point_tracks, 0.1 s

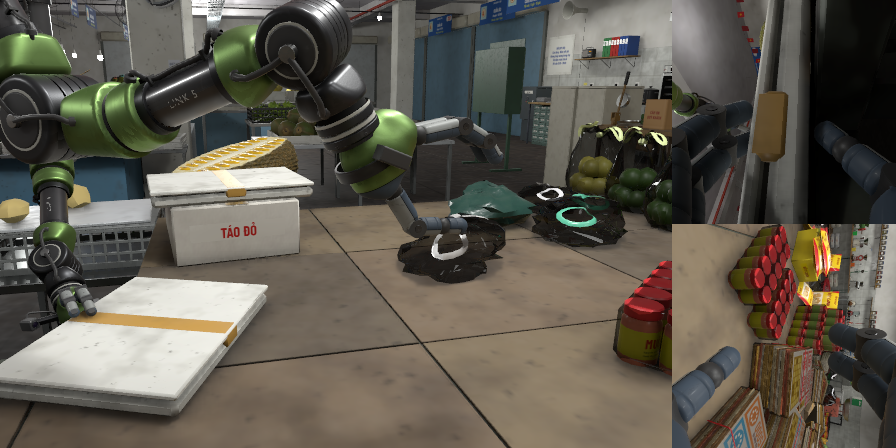R 145 -38 581, 88 28 37, 35 -93 -12, 65, tips 0 -41 145, 12 40 147, -12 40 147. L -389 161 835, 55 6 -83, 21 96 21, 41, tips 0 31 146, 12 -30 147, -12 -23 147. Camera 380, 0 -97 -25
0: (373.6, 151.0, 0.536)
1: (453.4, 224.1, 0.586)
2: (483.0, 151.2, 0.575)
3: (0.000, -0.041, 0.145)
4: (0.012, 0.040, 0.147)
5: (-0.012, 0.040, 0.147)
10: (74.9, 310.4, 0.935)
11: (92.3, 343.4, 0.842)
12: (80.4, 307.8, 0.829)
13: (0.000, 0.031, 0.146)
14: (0.012, -0.030, 0.147)
15: (-0.012, -0.023, 0.147)

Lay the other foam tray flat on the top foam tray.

0: (373.6, 151.1, 0.536)
1: (453.4, 224.3, 0.585)
2: (483.1, 151.2, 0.575)
3: (0.000, -0.041, 0.146)
4: (0.012, 0.041, 0.147)
5: (-0.012, 0.041, 0.147)
10: (75.1, 310.6, 0.935)
11: (89.6, 335.5, 0.839)
12: (83.3, 316.5, 0.832)
13: (0.000, 0.011, 0.140)
14: (0.012, -0.014, 0.143)
15: (-0.012, -0.009, 0.142)
